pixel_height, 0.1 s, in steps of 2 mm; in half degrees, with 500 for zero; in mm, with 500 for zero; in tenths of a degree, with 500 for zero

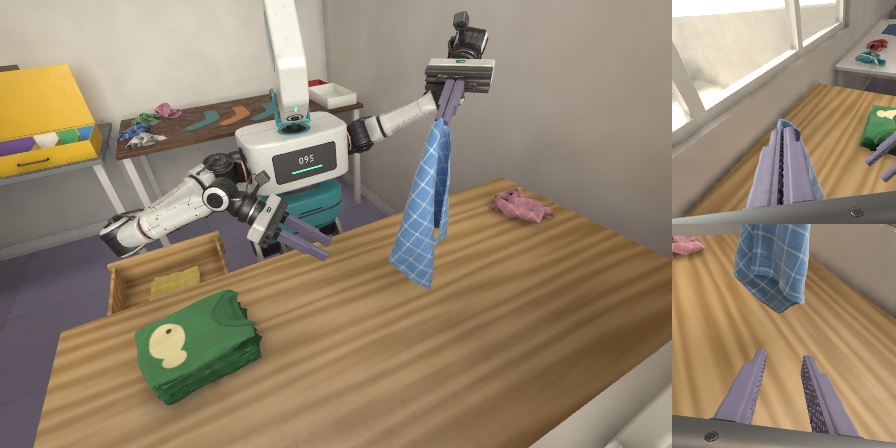R -57 489 584, 84 53 -12, -14 0 -99, 40. L 190 218 617, -40 38 -84, -90 0 43, 2. Base. Camera 1450, -3 59 81, 100 6 0

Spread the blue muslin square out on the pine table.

L442120616500500500498 B500500500
